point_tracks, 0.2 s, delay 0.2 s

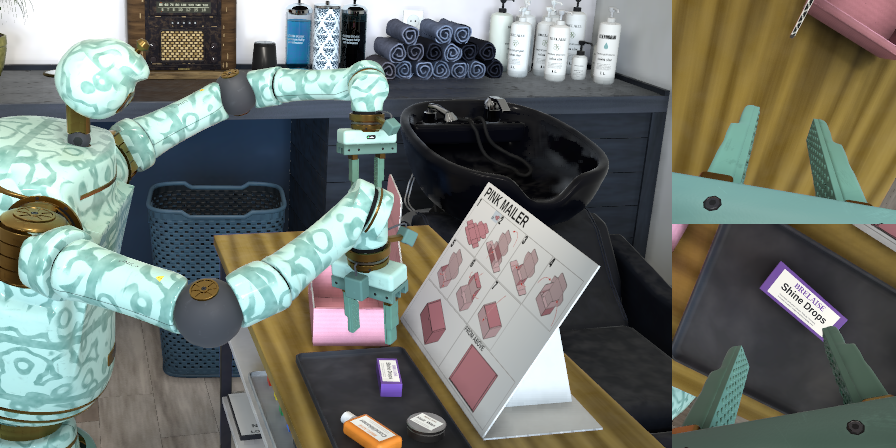R 56 165 1528, 6 89 44, 82 21 -54, 58. L 61 -70 1946, 0 98 20, -94 6 -32, 38. Base. Camera 741, 4 -95 -32
0: (367.4, 261.1, 1.475)
1: (350.4, 321.5, 1.549)
2: (392.2, 334.9, 1.507)
10: (365.8, 128.1, 1.922)
11: (351.7, 188.9, 1.936)
12: (378.9, 187.4, 1.955)
base: (0.000, 0.000, 0.000)

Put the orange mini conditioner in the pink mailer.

0: (379.3, 282.5, 1.407)
1: (344.6, 347.8, 1.469)
2: (408.3, 353.9, 1.458)
10: (366.0, 128.3, 1.922)
11: (351.8, 189.1, 1.937)
12: (379.0, 187.6, 1.955)
